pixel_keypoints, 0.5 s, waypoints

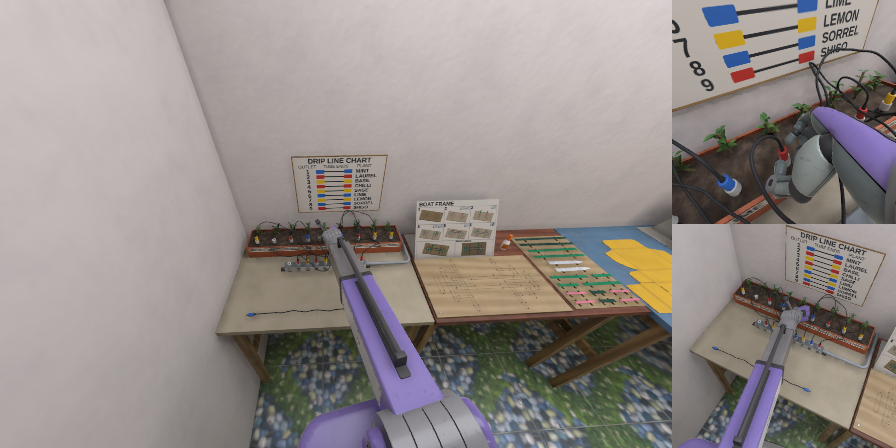R -62 59 1129, -56 32 76, 65 -41 64, 11, tips 18 26 104, 17 69 105, 6 36 87, -8 31 78, -18 32 70. Base. Camera 893, 0 -76 -65

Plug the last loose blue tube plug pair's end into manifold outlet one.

R491494397476513404478510397t500501501i500499500m500500500r500500499l500500501 B500500500
